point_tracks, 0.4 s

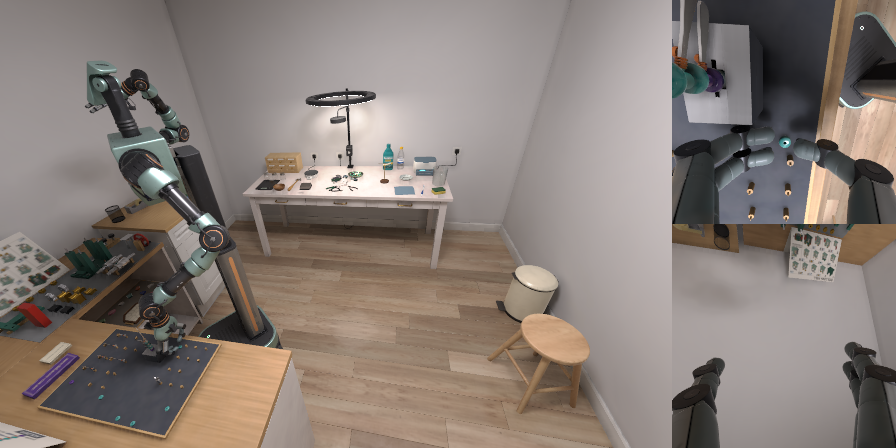R -1113 -558 1276, -88 46 13, 12 48 -87, 126, tips 0 -75 146, 12 74 147, -12 74 147. L -633 485 1072, 8 84 54, 20 -55 81, 18, tips 0 18 129, 12 -17 131, -12 -17 131. Base. Camera 1785, -7 -84 -54
0: (120.0, 92.2, 1.260)
1: (109.8, 104.0, 1.340)
2: (90.2, 107.2, 1.213)
3: (0.000, -0.075, 0.146)
4: (0.012, 0.074, 0.147)
5: (-0.012, 0.074, 0.147)
10: (163.6, 325.6, 1.007)
11: (179.5, 340.3, 1.088)
12: (173.1, 348.9, 1.057)
13: (0.000, 0.018, 0.129)
14: (0.012, -0.017, 0.131)
15: (-0.012, -0.017, 0.131)
base: (0.000, 0.000, 0.000)

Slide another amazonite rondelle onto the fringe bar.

0: (120.0, 92.2, 1.260)
1: (109.9, 104.0, 1.340)
2: (90.2, 107.2, 1.213)
10: (164.1, 326.2, 1.009)
11: (179.9, 340.9, 1.089)
12: (173.5, 349.5, 1.059)
13: (0.000, 0.018, 0.130)
